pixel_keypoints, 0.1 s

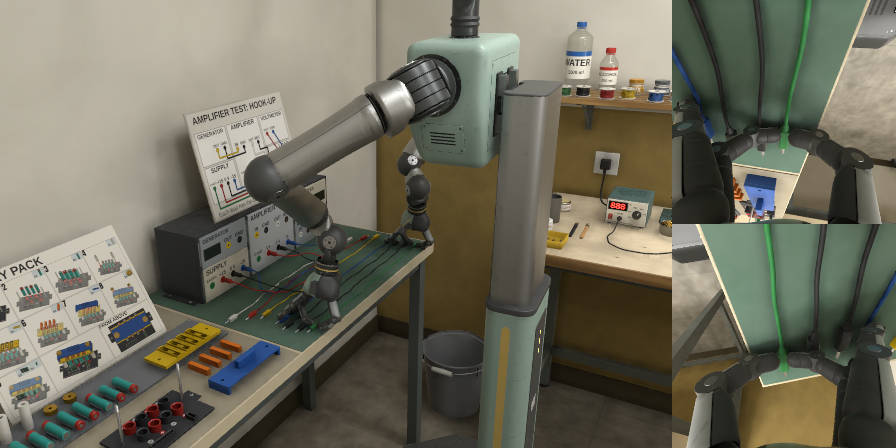R 258 73 2057, 3 79 61, -84 -30 44, 6, tips 0 -13 128, 23 92 138, 0 11 128, -23 85 142. L -54 263 1590, -19 96 20, 85 26 -46, 6, tips 0 13 128, 23 -95 136, 0 -10 130, -23 -93 137. Base. Camera 815, -3 -93 -36

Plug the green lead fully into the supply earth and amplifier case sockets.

R578487500579532501574530499t500503499i500498501m500495499r500504497 L486584500480652500475649498t500497498i500505504m500507496r500505503
